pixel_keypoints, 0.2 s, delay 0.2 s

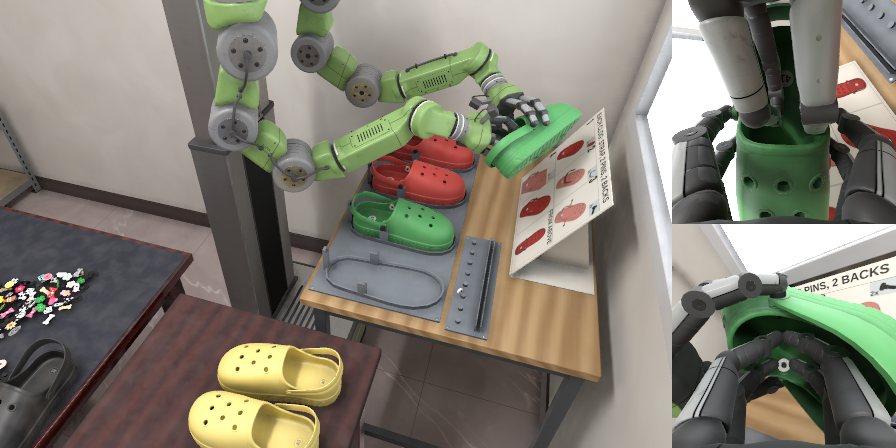R 427 -189 1152, 95 18 26, -4 89 -45, 0, tips 19 -8 146, 18 5 146, -18 13 146, -18 -14 147. L 447 -203 1152, 33 85 -42, -12 48 87, 110, tips 18 62 147, 18 -64 147, -18 -54 147, -18 53 147. Base. Camera 898, -3 -75 -66

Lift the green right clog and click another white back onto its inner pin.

R634362503t500502499i500497499m500494498r500506498 L664313500677391494700345506t500445493i499579479m499575469r499428471 B500500500
